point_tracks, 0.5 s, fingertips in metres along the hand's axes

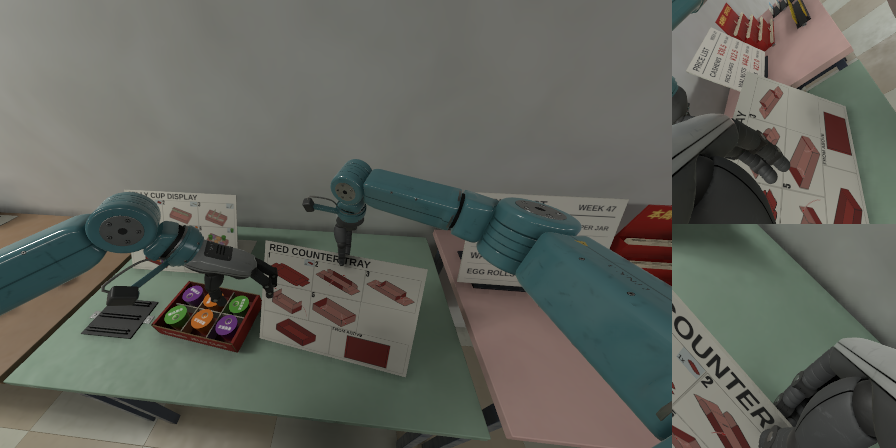R 16 90 573, -6 98 19, 11 -18 98, 0, tips 15 38 124, 20 54 125, 5 52 126. L -175 139 435, -1 77 64, -96 16 -21, 72, tips 15 -3 124, 21 -91 126, 4 -90 125. Base. Camera 1488, 0 -77 -64
0: (344.5, 211.6, 0.551)
1: (340.9, 259.4, 0.563)
2: (341.5, 256.8, 0.583)
3 thumb: (0.015, 0.038, 0.124)
4 index: (0.020, 0.054, 0.125)
5 middle: (0.005, 0.052, 0.126)
10: (226.0, 251.9, 0.358)
11: (219.5, 300.0, 0.425)
12: (269.1, 289.1, 0.444)
13 thumb: (0.015, -0.003, 0.124)
14 index: (0.021, -0.091, 0.126)
15 middle: (0.004, -0.090, 0.125)
base: (0.000, 0.000, 0.000)

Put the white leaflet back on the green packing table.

0: (346.7, 190.2, 0.532)
1: (342.8, 241.4, 0.536)
2: (344.2, 235.9, 0.583)
3 thumb: (0.015, 0.024, 0.124)
4 index: (0.020, 0.073, 0.125)
5 middle: (0.005, 0.070, 0.125)
10: (225.9, 251.9, 0.358)
11: (219.3, 300.0, 0.425)
12: (269.2, 289.1, 0.444)
